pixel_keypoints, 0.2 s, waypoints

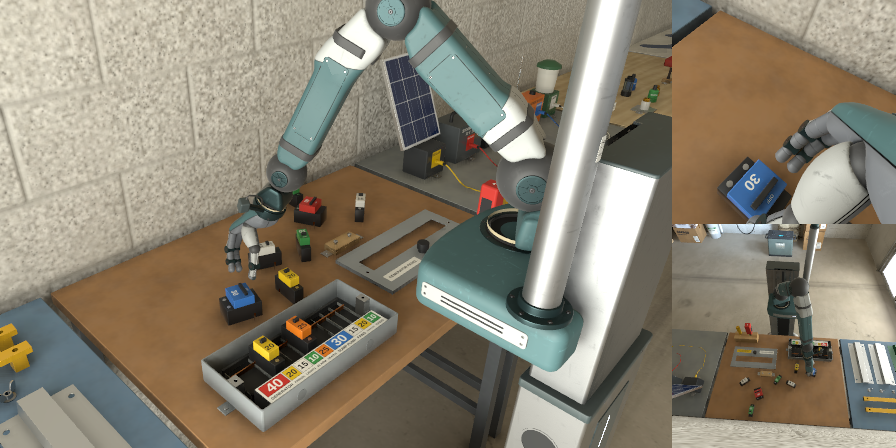R -188 91 1183, -7 99 13, -63 -15 76, 56, tips 15 12 124, 21 82 126, 4 82 125. Base. Camera 1588, 2 -86 -50

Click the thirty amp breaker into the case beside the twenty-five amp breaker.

R430482524406564500413565509t500500500i500500500m500500500 B500500500
